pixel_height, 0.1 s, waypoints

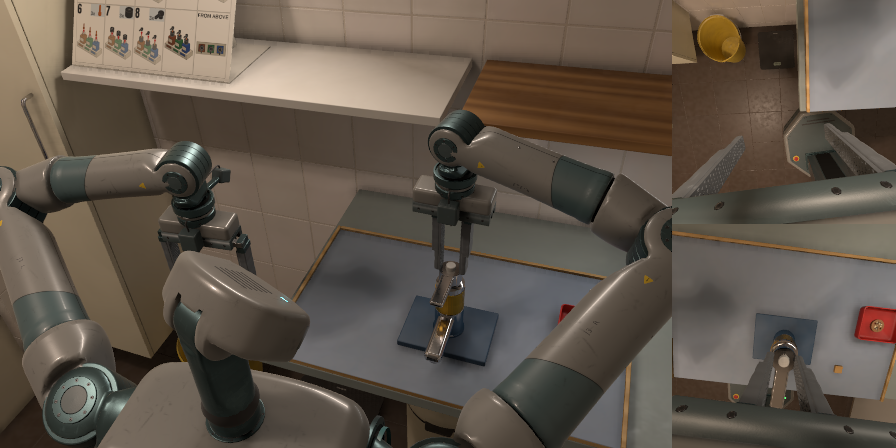R 142 772 838, 0 100 1, 91 1 -40, 33. L -285 790 831, 0 100 0, 96 0 -29, 128. Camera 965, -5 62 78, 100 8 0

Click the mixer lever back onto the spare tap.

R450262193500500500510 L215286175
